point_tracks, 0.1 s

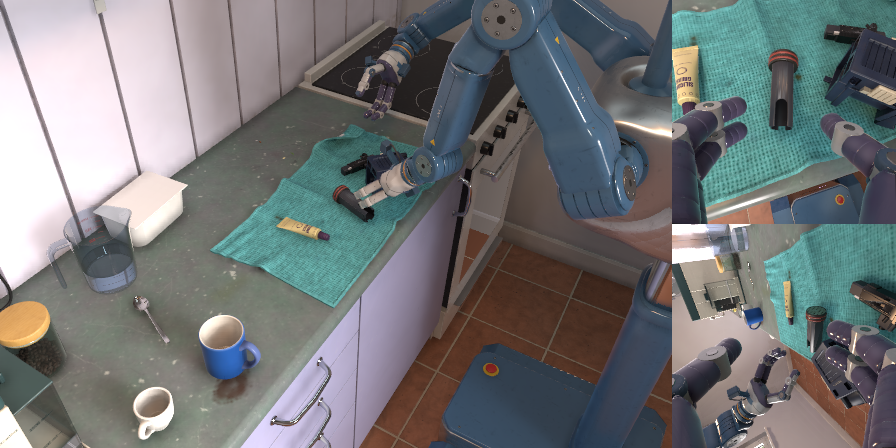R 74 -293 1491, -54 81 -24, 34 47 81, 70, tips 0 -44 145, 12 42 147, -12 43 147. L 87 -73 1353, -43 19 88, 76 -44 47, 60, tips 0 39 146, 12 -38 147, -12 -39 147. Camera 1835, 1 -76 -65
0: (391.3, 65.0, 1.520)
1: (360.0, 90.0, 1.454)
2: (371.1, 113.4, 1.527)
3: (0.000, -0.044, 0.145)
4: (0.012, 0.042, 0.147)
5: (-0.012, 0.043, 0.147)
10: (403.9, 175.4, 1.247)
11: (388.1, 182.2, 1.372)
12: (361.3, 197.4, 1.334)
13: (0.000, 0.039, 0.146)
14: (0.012, -0.038, 0.147)
15: (-0.012, -0.039, 0.147)

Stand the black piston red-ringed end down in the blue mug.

0: (391.0, 65.1, 1.520)
1: (359.6, 90.0, 1.455)
2: (370.8, 113.5, 1.528)
4: (0.012, 0.043, 0.147)
5: (-0.012, 0.042, 0.147)
10: (398.7, 185.5, 1.278)
11: (381.7, 192.6, 1.400)
12: (358.2, 205.8, 1.365)
13: (0.000, 0.034, 0.146)
14: (0.012, -0.033, 0.147)
15: (-0.012, -0.034, 0.147)
